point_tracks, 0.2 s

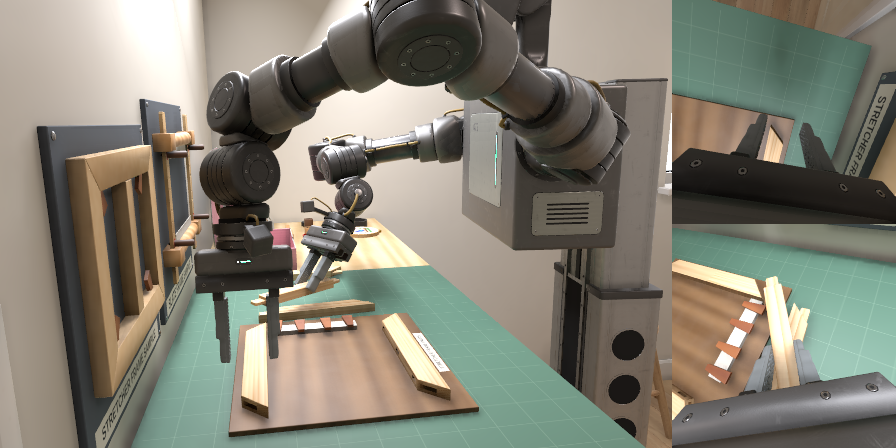R -60 120 1067, -47 84 -28, -67 -12 74, 27. L -103 149 628, 5 100 2, -99 5 -13, 45. Base. Camera 388, -3 -98 -19
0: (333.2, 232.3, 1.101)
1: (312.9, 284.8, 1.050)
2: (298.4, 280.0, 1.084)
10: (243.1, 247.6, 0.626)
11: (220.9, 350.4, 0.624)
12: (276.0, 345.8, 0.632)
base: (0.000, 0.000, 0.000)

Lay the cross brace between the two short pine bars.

0: (338.2, 229.9, 1.131)
1: (310.3, 278.4, 1.100)
2: (305.6, 276.1, 1.117)
10: (243.1, 247.8, 0.626)
11: (220.9, 350.6, 0.624)
12: (276.0, 346.0, 0.632)
